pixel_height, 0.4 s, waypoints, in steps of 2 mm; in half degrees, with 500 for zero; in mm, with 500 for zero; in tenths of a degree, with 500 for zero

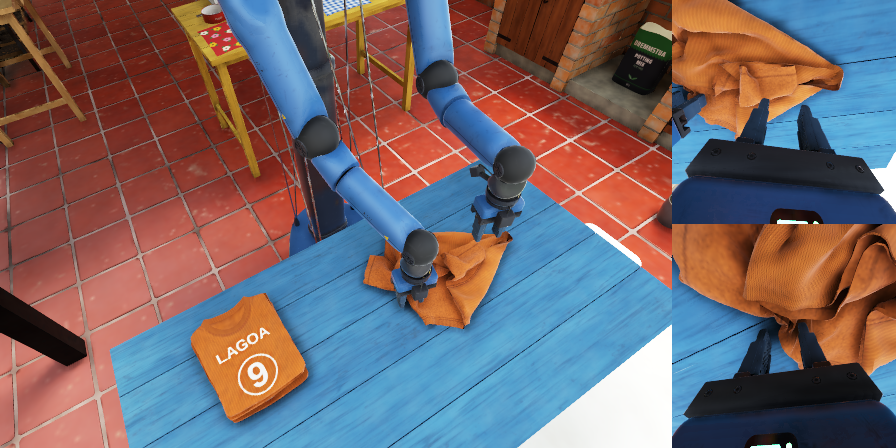R 123 877 440, 0 100 0, 97 1 26, 40. L 311 764 551, 0 100 0, 98 0 21, 41. Base. Camera 1676, -6 79 61, 100 7 0

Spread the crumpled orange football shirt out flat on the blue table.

R409298398 L486232456 B500500500
